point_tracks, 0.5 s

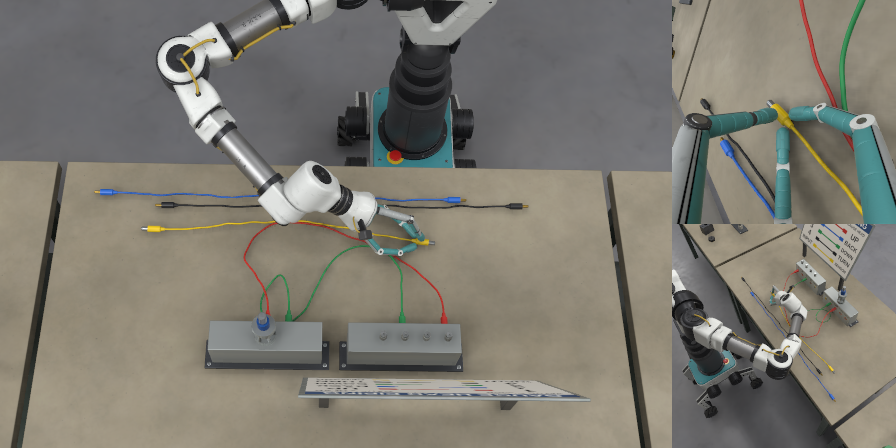R 169 33 1859, 75 37 54, -65 25 72, 16, tips 0 -15 200, 13 6 200, -13 6 199. Base. Camera 1703, 2 -43 -90
0: (372.9, 217.3, 1.793)
1: (419.7, 236.2, 1.846)
2: (407.9, 240.1, 1.871)
3: (0.000, -0.015, 0.200)
4: (0.013, 0.006, 0.200)
5: (-0.013, 0.006, 0.199)
base: (0.000, 0.000, 0.000)

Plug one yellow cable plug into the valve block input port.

0: (373.3, 218.1, 1.796)
1: (417.4, 237.8, 1.854)
2: (410.8, 240.0, 1.869)
3: (0.000, -0.002, 0.197)
4: (-0.001, 0.000, 0.196)
5: (-0.001, 0.000, 0.196)
